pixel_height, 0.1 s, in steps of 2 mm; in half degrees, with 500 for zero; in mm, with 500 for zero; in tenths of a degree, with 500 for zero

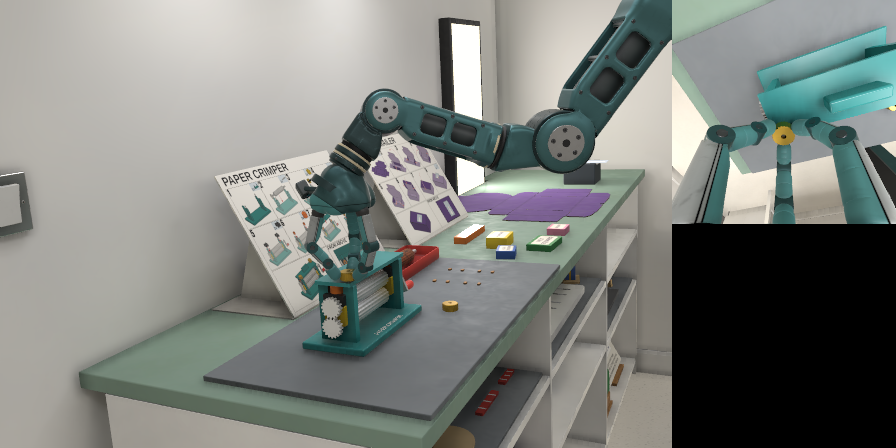R -1 279 1054, 1 100 -1, 97 0 23, 23, tips 0 -20 151, 17 10 151, -18 10 152. Base. Camera 1277, -1 19 98, 100 7 0

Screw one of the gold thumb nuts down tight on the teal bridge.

R347269499501481500501t500499500i501500500m499500500 B500500500
